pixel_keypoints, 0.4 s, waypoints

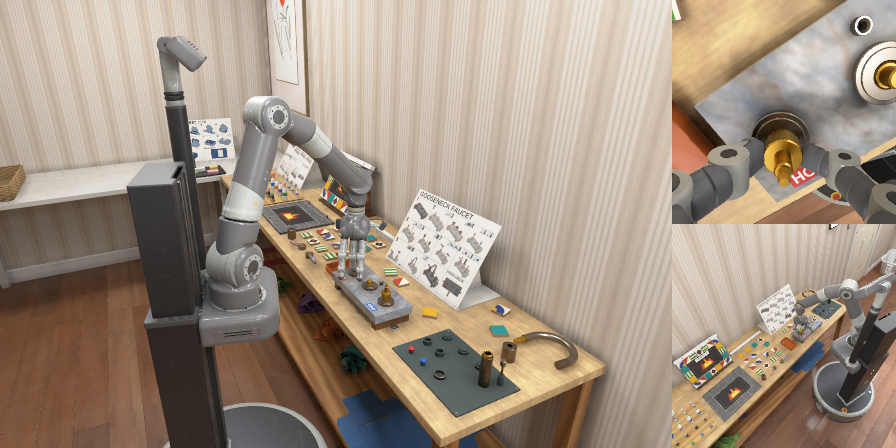R 64 131 1549, 0 94 34, -18 33 -92, 23, tips 0 -25 175, 30 95 176, 0 21 178, -30 94 176. Base. Camera 822, -1 -92 -39

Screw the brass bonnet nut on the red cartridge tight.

R518506499520553495517558505t500529487i500500500m500457476r500500500 B500500500
